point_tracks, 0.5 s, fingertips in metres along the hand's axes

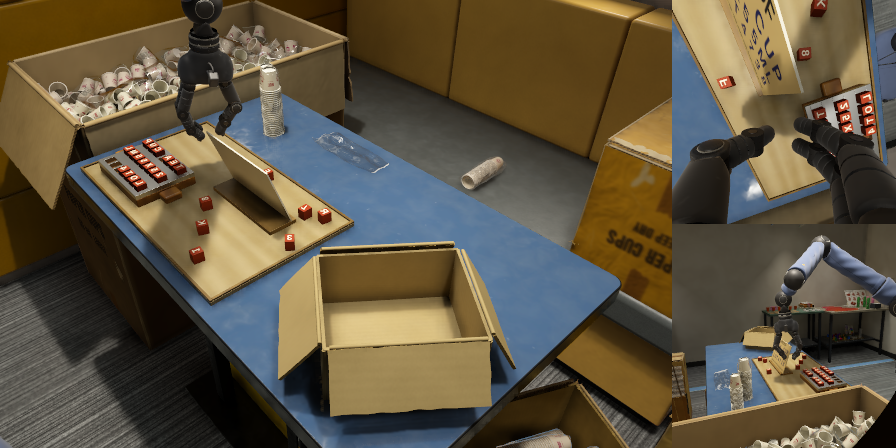R -277 -211 1250, -8 80 60, -94 13 -30, 23, tips 0 -24 177, 15 22 178, -15 22 178. Base. Camera 1492, 0 -78 -62
0: (205.1, 74.1, 1.178)
1: (218.0, 125.7, 1.256)
2: (198.1, 127.3, 1.243)
3 thumb: (0.000, -0.024, 0.177)
4 index: (0.015, 0.022, 0.178)
5 middle: (-0.015, 0.022, 0.178)
base: (0.000, 0.000, 0.000)

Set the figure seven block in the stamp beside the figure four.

0: (262.3, 77.4, 1.170)
1: (272.2, 128.1, 1.251)
2: (253.6, 131.5, 1.234)
4 index: (0.015, 0.021, 0.178)
